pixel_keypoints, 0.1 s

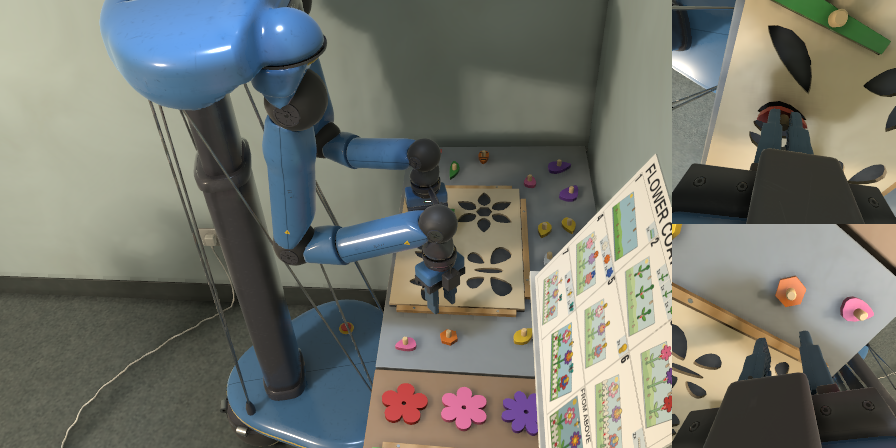R 226 167 1468, 13 75 65, -84 44 -33, 35. L 226 11 1685, 12 75 65, 99 -13 -4, 10. Base. Camera 1185, -13 -75 -65

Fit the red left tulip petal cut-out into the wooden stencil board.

R602555500 L588450501594505501586506501 B500500500
